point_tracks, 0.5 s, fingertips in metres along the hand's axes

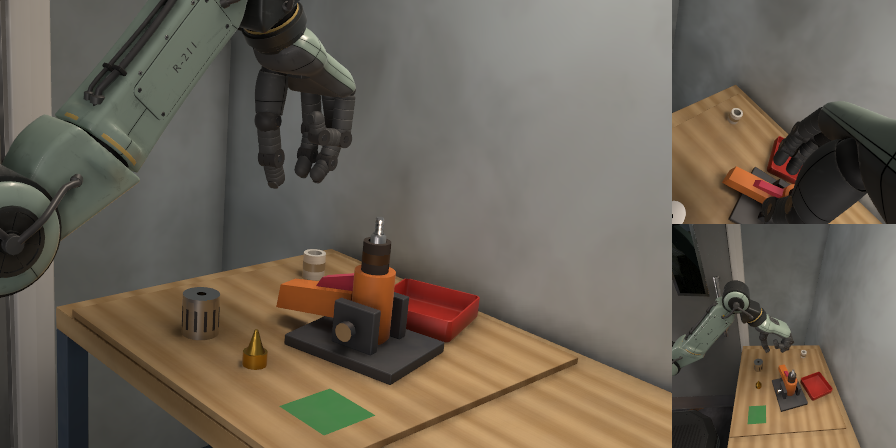R -47 -63 996, -8 96 28, 61 -18 78, 39, tips 20 27 149, 31 86 150, 8 86 150, -13 48 80. Camera 450, 8 -96 -29
0: (300.6, 59.1, 0.962)
1: (275.6, 170.1, 0.973)
2: (309.5, 163.3, 1.019)
3 thumb: (0.020, 0.027, 0.149)
4 index: (0.031, 0.086, 0.150)
5 middle: (0.008, 0.086, 0.150)
6 ring: (-0.013, 0.048, 0.080)

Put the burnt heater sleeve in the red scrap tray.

0: (388.8, 71.0, 0.958)
1: (361.4, 182.2, 0.970)
2: (394.9, 175.2, 1.015)
